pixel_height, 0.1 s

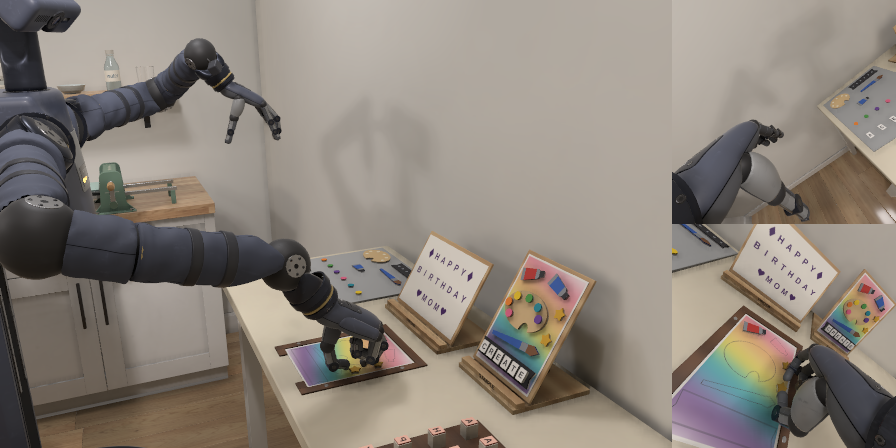R 14 491 832, 0 100 1, 96 0 27, 7, tips 17 30 107, 18 62 108, 7 44 63, -10 41 56, -22 42 51. L -208 215 1455, 0 100 0, -95 0 -30, 96, tips 15 12 123, 21 -106 124, 4 -106 125, -13 -107 122, -28 -104 102. Camera 495, -1 29 96, 100 4 0

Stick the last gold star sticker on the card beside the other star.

R347371007500500500506t500496500i499505500m500499505r500500503l501499501 L252136280
